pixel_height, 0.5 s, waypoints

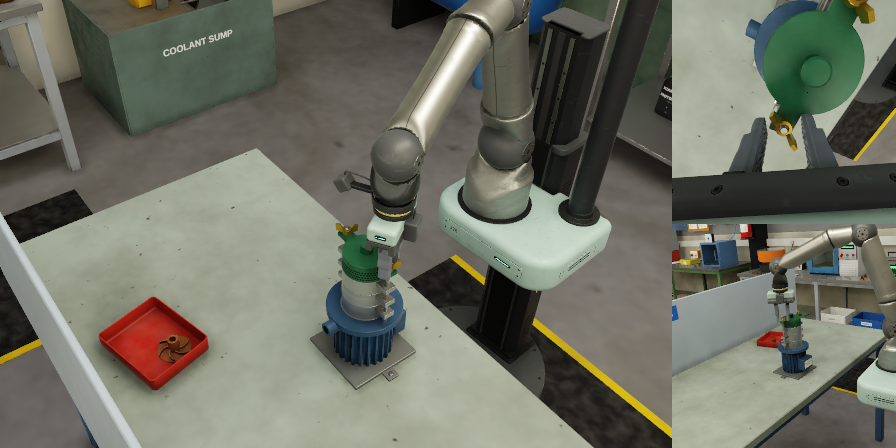R 93 842 850, 0 100 0, 38 0 92, 33. Base. Camera 1117, 0 66 75, 100 -1 0

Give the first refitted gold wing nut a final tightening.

R389255293500499500540 B500500500
